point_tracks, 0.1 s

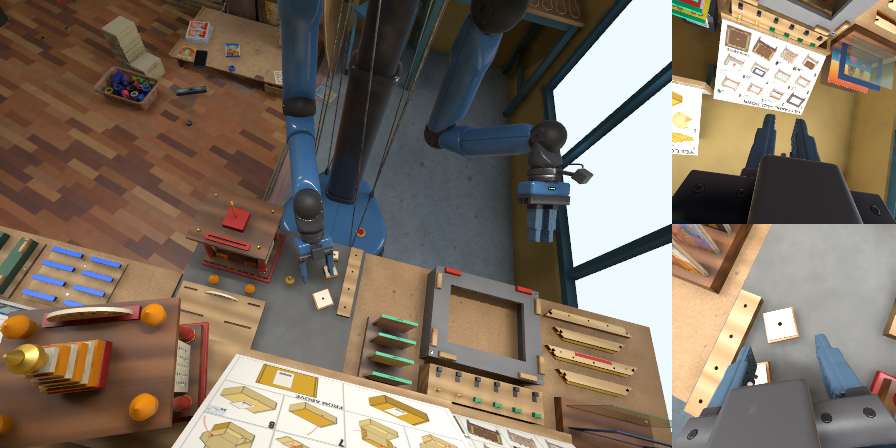R -53 143 968, 9 87 49, -94 24 -26, 67. L 466 28 771, -3 100 6, 99 3 13, 21. Base. Camera 1822, 13 -45 -89
0: (311.5, 237.6, 0.909)
1: (330.9, 268.9, 0.979)
2: (301.9, 277.3, 0.957)
10: (542.8, 182.7, 0.765)
11: (547.3, 235.7, 0.774)
12: (531.0, 235.3, 0.769)
base: (0.000, 0.000, 0.000)

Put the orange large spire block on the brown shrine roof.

0: (313.6, 249.3, 0.931)
1: (333.2, 278.6, 1.002)
2: (305.2, 288.0, 0.978)
10: (542.8, 182.7, 0.765)
11: (547.3, 235.7, 0.774)
12: (531.2, 235.3, 0.769)
